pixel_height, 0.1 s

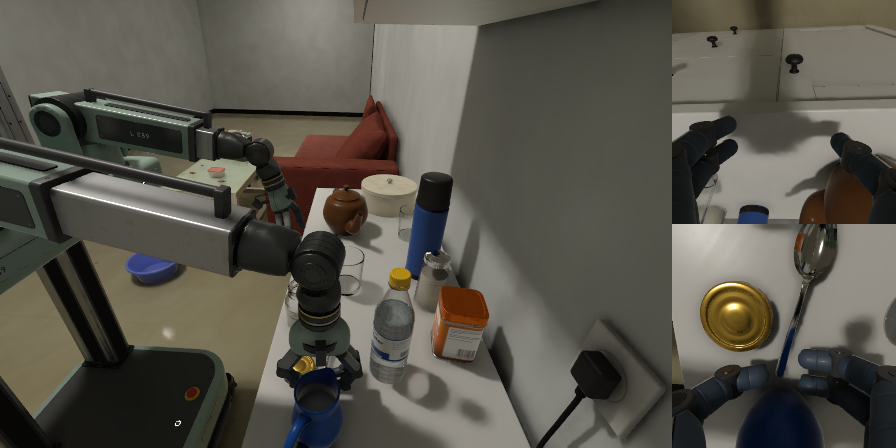R -17 480 323, 0 100 -2, 100 0 9, 22, tips 0 -20 129, 12 19 131, -12 19 131. L -100 452 761, 35 93 -5, 15 0 99, 84, tips 0 51 145, 12 -50 147, -12 -50 147. Camera 499, 1 48 88, 100 -2 0

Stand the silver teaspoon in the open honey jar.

R319384018500500500501t500500500i500500500m500500500 L297232047500500500501t500500500i500500500m500500500
